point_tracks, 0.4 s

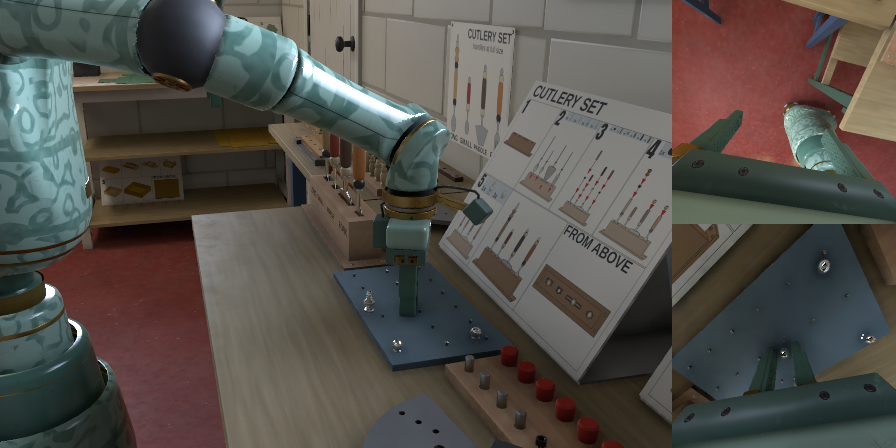R 93 100 869, 2 94 33, -18 33 -93, 22. L -258 -268 1421, 1 94 33, 24 32 -92, 110. Base. Camera 402, -1 -94 -33
0: (409.4, 212.2, 0.830)
1: (408.9, 293.8, 0.889)
2: (406.1, 307.8, 0.850)
10: (208.5, 36.9, 1.382)
11: (215.0, 100.5, 1.362)
12: (210.3, 91.6, 1.481)
base: (0.000, 0.000, 0.000)

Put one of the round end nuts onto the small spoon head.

0: (409.0, 211.5, 0.831)
1: (407.8, 296.8, 0.879)
2: (406.5, 303.4, 0.860)
10: (208.6, 36.9, 1.382)
11: (215.1, 100.5, 1.362)
12: (210.4, 91.6, 1.481)
